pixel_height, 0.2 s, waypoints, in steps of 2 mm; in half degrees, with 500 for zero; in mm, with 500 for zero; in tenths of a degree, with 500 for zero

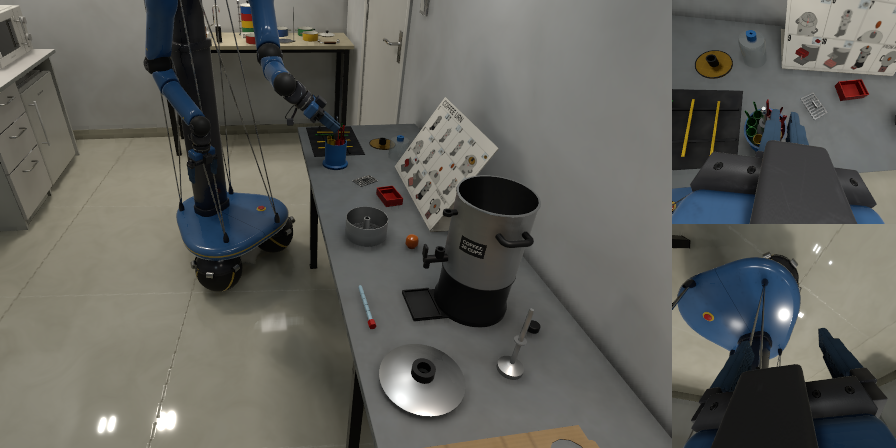R -511 884 1644, -11 99 11, -65 2 -76, 94. L 18 603 1501, 77 64 0, -1 1 -100, 14. Base. Camera 1520, 2 56 83, 100 -3 0

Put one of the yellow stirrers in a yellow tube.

R202174318 B500500500
